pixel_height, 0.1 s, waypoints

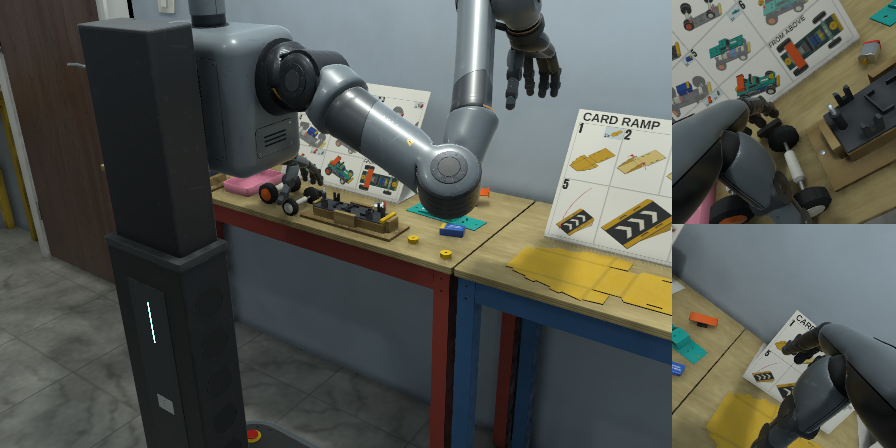R 342 310 1249, 0 100 0, 61 0 79, 96, tips 17 -13 122, 29 106 123, 6 107 125, -18 107 121. L -119 630 1599, 0 100 1, -56 1 -83, 96, tips 17 31 111, 31 -124 111, 6 -125 113, -20 -125 109. Base. Camera 673, -2 41 91, 100 4 0

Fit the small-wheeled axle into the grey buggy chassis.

R523095363 L299195038500499500500t500500500i500500500m500500500r500499500 B500500501
